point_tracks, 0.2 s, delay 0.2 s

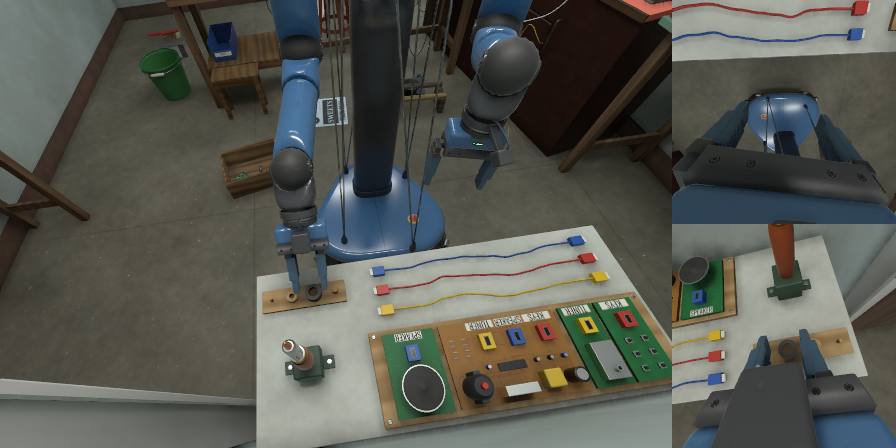R -51 117 597, 13 96 24, -99 13 0, 43. L 238 -91 612, -3 59 81, -100 -9 3, 94. Base. Camera 637, -7 -52 -85
0: (299.7, 223.9, 0.568)
1: (325.2, 280.5, 0.597)
2: (293.3, 284.8, 0.596)
10: (477.2, 127.5, 0.515)
11: (424.5, 175.2, 0.614)
12: (481.4, 180.1, 0.610)
base: (0.000, 0.000, 0.000)

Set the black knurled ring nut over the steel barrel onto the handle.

0: (297.8, 224.4, 0.571)
1: (325.1, 279.8, 0.600)
2: (293.4, 285.4, 0.599)
10: (477.2, 127.8, 0.515)
11: (424.5, 175.5, 0.614)
12: (481.5, 180.3, 0.610)
